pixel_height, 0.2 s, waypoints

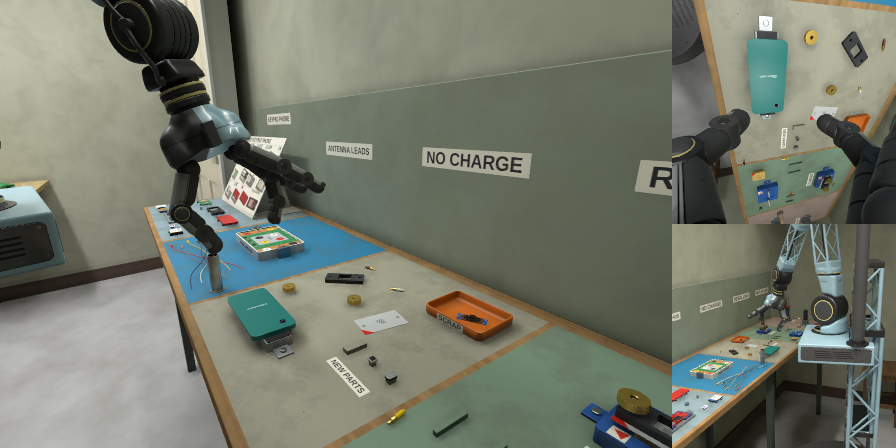R -146 146 516, 29 96 6, 82 -28 50, 76, tips 0 -51 176, 30 122 160, 0 48 178, -30 124 157. Camera 316, -1 28 96, 100 4 0

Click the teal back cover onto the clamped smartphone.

done
